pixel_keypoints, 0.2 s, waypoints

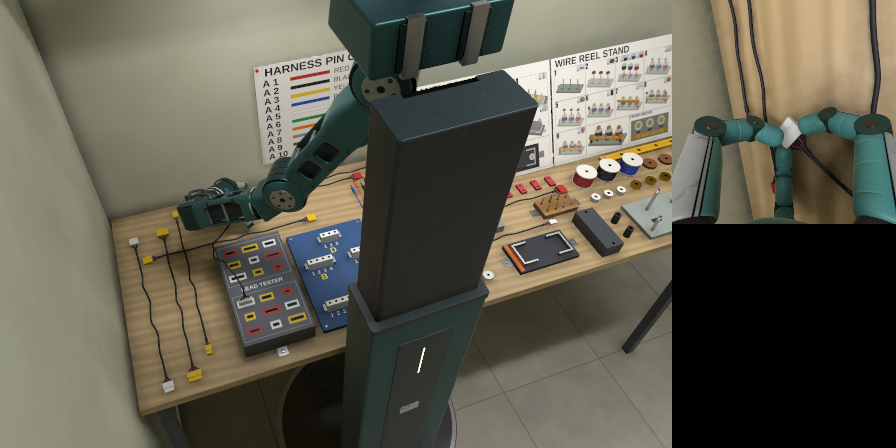R -251 -35 1548, 17 23 96, -34 93 -16, 23, tips 0 -10 129, 22 13 137, -21 12 137. Base. Camera 1924, 2 -67 -75

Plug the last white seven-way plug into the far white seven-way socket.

R387455494405466493402481495t500500500i478487484m522487484 B500500500
